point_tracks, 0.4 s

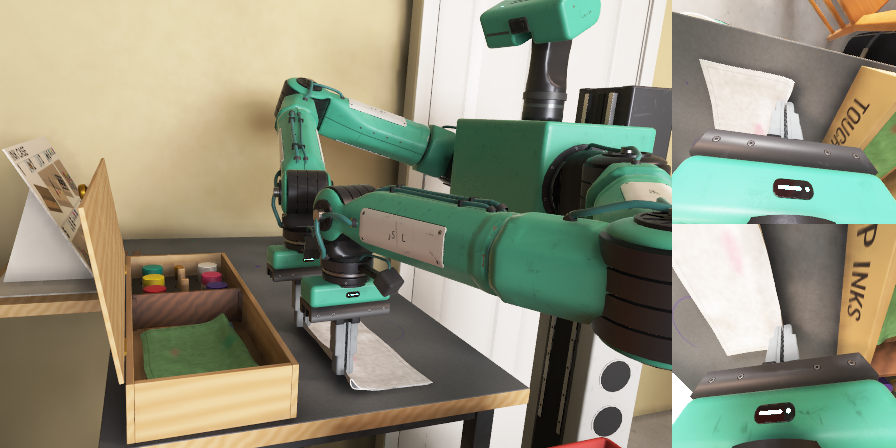R -55 154 862, -4 98 21, -93 4 -36, 2. L 9 189 711, -4 98 21, -93 4 -37, 2. Base. Camera 351, 6 -98 -20
0: (303.2, 246.2, 0.837)
1: (307.7, 316.1, 0.866)
2: (294.9, 317.5, 0.858)
10: (345.2, 277.7, 0.686)
11: (334.0, 363.3, 0.707)
12: (349.0, 361.1, 0.715)
base: (0.000, 0.000, 0.000)

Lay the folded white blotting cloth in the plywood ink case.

0: (308.2, 217.6, 0.830)
1: (311.2, 289.3, 0.858)
2: (299.5, 290.2, 0.850)
10: (351.5, 243.3, 0.679)
11: (339.8, 330.7, 0.700)
12: (353.5, 329.1, 0.707)
